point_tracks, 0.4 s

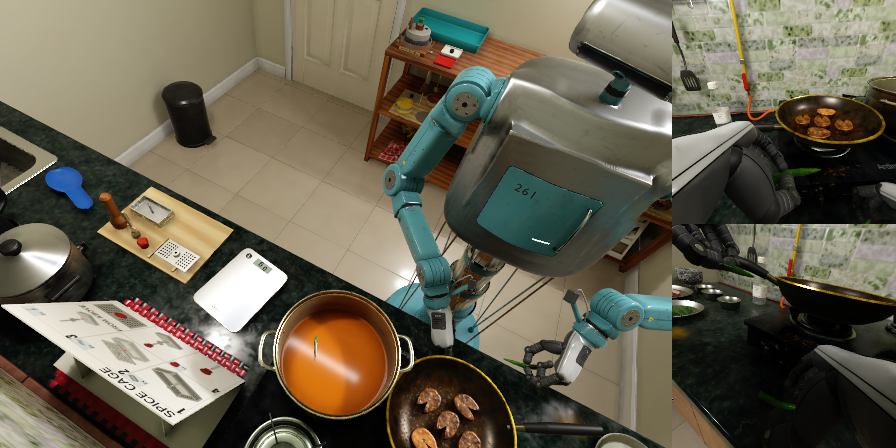R 302 322 968, 41 65 64, -28 76 -59, 18, tips 17 23 107, 17 70 108, 6 43 75. L 413 315 820, -67 35 66, 19 -77 60, 0, tips 18 -36 106, 19 -56 108, 6 -44 65. Base. Camera 1841, 9 -60 -80
0: (440.6, 324.9, 0.891)
1: (451.6, 339.9, 0.979)
2: (450.2, 354.0, 0.956)
3: (0.017, 0.023, 0.107)
4: (0.017, 0.070, 0.108)
5: (0.006, 0.043, 0.075)
10: (582.2, 360.4, 0.741)
11: (521.6, 361.4, 0.826)
12: (522.6, 370.5, 0.814)
13: (0.018, -0.036, 0.106)
14: (0.019, -0.056, 0.108)
15: (0.006, -0.044, 0.065)
base: (0.000, 0.000, 0.000)

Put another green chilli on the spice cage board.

0: (442.8, 337.1, 0.910)
1: (453.3, 350.4, 0.999)
2: (452.1, 364.6, 0.976)
3: (0.016, 0.023, 0.107)
10: (582.2, 360.5, 0.741)
11: (521.6, 361.3, 0.826)
12: (522.6, 370.7, 0.814)
13: (0.018, -0.039, 0.105)
14: (0.019, -0.054, 0.107)
